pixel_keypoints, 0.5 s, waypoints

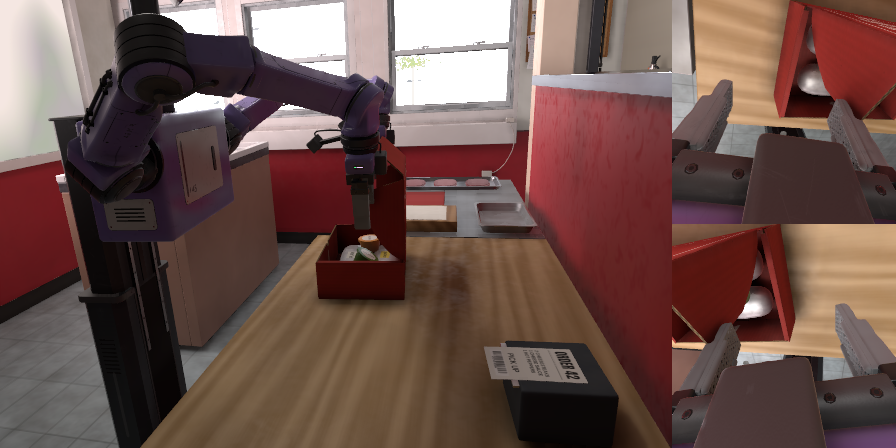R 55 -28 900, 9 87 48, -14 49 -86, 94. L 110 -131 1232, 2 100 9, -16 9 -98, 94. Base. Camera 1264, -6 -96 -29

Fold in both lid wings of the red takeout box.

R545396414549469427546516412 L557353544557417542558418544 B500500500
